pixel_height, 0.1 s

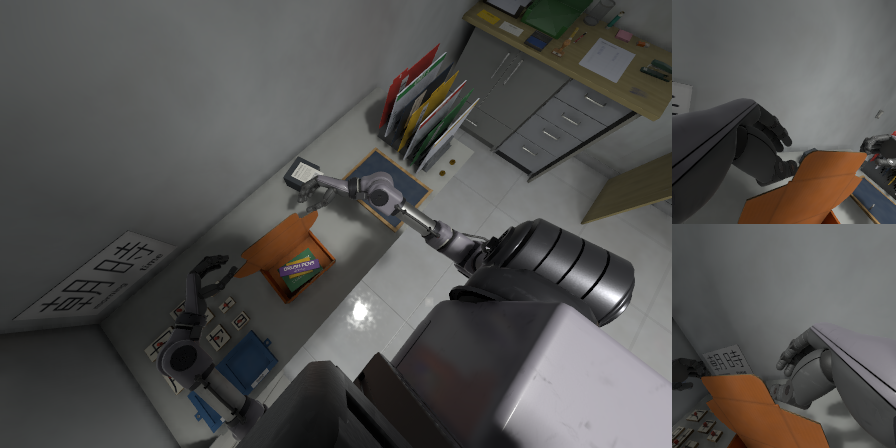R -89 617 269, -73 46 -50, -65 -23 73, 20, tips 15 29 124, 22 65 125, 5 64 125, -12 65 122, -32 66 110. L -296 617 87, 59 46 66, 65 22 -73, 21, tips 15 -29 124, 22 -65 126, 5 -65 125, -12 -65 121, -32 -65 109. Base. Camera 901, 0 95 32, 100 0 0

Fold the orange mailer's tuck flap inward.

R303205283501500501499m500500500r500500500l500500500 L230262283501500500501t500500500i500500500m500500500r500500500l499500500 B500500500
